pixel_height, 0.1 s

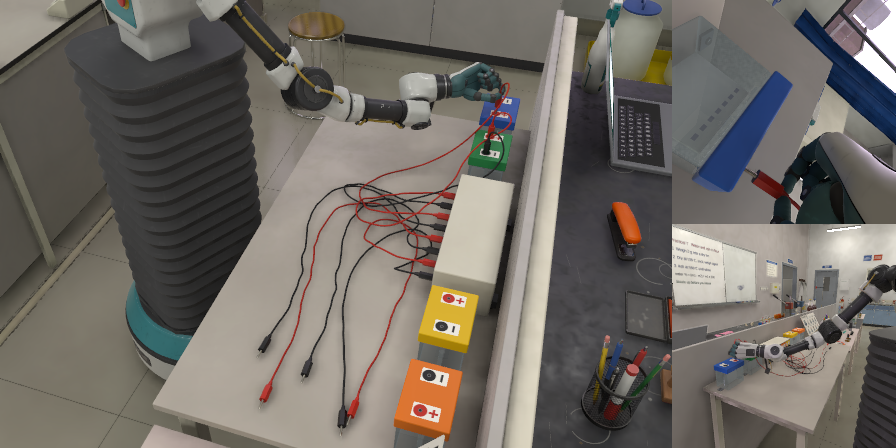R 417 844 1402, 85 -3 -52, 52 -5 85, 0, tips 18 36 106, 19 53 107, 7 44 63, -10 42 56, -22 42 52. Base. Camera 1019, 0 67 74, 100 0 0

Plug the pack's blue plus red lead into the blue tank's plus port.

R503095169500500499501t500504498i500496498m500500500r500500500l500500500 B500500500
